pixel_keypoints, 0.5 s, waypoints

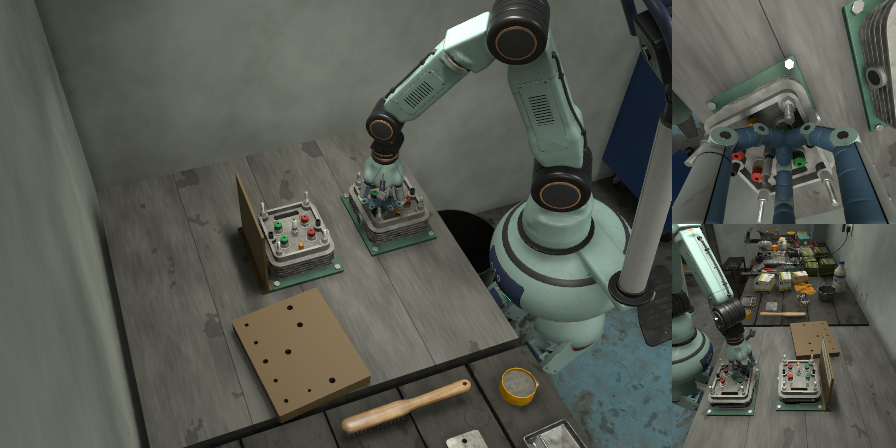R 107 -45 1694, 0 69 73, -81 -43 41, 0, tips 0 -7 132, 7 4 132, -6 4 133. Base. Camera 1287, 1 -69 -73

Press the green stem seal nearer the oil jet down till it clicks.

R546422508549482507539474509t500509495i489494492m512493492 B500500500
